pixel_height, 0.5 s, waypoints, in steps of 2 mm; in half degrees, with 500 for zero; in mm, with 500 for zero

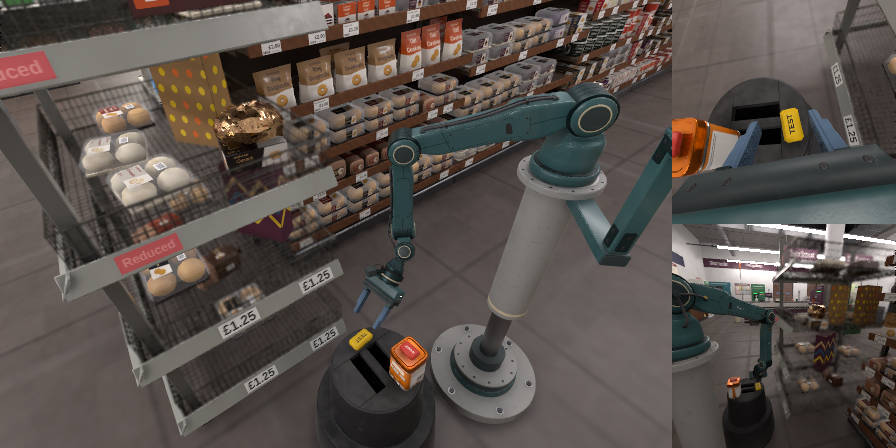R 43 856 609, -51 73 -46, -66 1 75, 67. Camera 1363, -4 64 77, 100 6 0

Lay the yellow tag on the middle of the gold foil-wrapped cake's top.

R360336210498499503500
